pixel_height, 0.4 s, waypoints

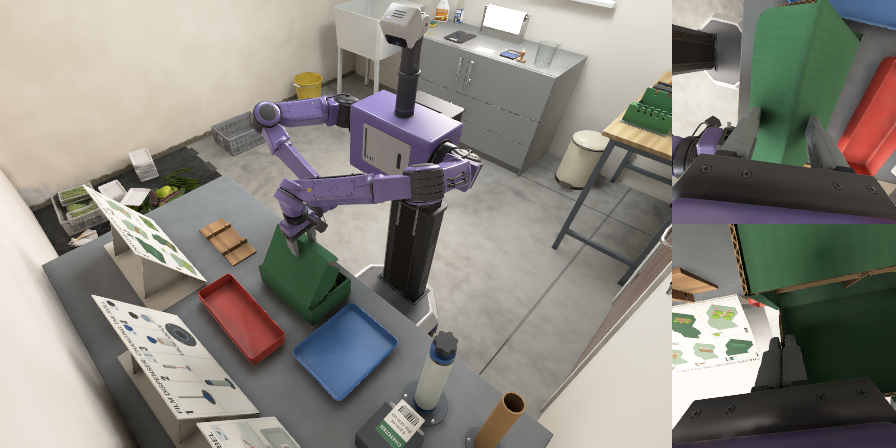R -179 935 895, -67 29 -68, 71 0 -70, 6. L -107 867 807, 8 99 7, -71 11 -70, 58. Base. Camera 1066, -1 70 72, 100 1 0

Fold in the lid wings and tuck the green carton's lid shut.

R284238132500501500494 L303245196500500500499 B500500500
